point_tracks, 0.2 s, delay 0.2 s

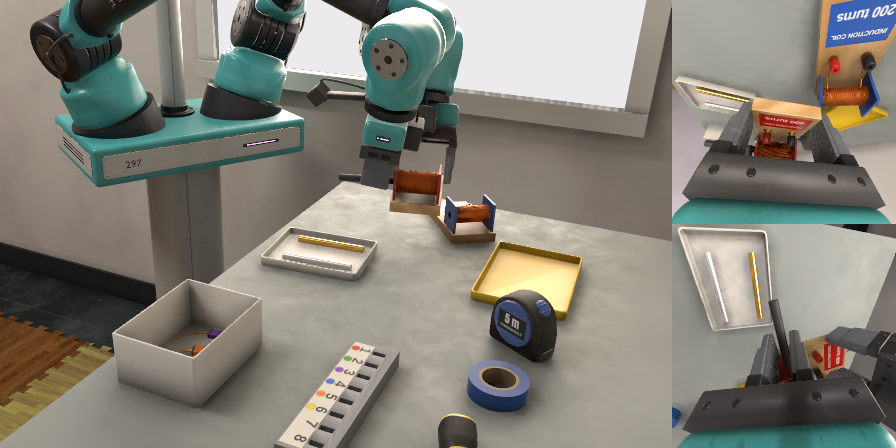R 57 -71 980, -13 76 63, 18 -61 77, 17. L 128 -77 1058, -10 99 -3, 98 9 -15, 69. Camera 450, 3 -91 -41
0: (391.5, 97.1, 0.904)
1: (373.8, 179.8, 0.966)
2: (377.4, 165.3, 0.994)
10: (427.3, 93.5, 1.062)
11: (449.6, 174.5, 1.051)
12: (390.2, 169.6, 1.065)

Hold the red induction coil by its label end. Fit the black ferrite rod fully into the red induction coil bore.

0: (380.4, 96.5, 0.906)
1: (366.7, 179.7, 0.967)
2: (370.5, 165.4, 0.995)
10: (427.2, 92.9, 1.063)
11: (445.0, 173.5, 1.052)
12: (394.5, 169.3, 1.063)
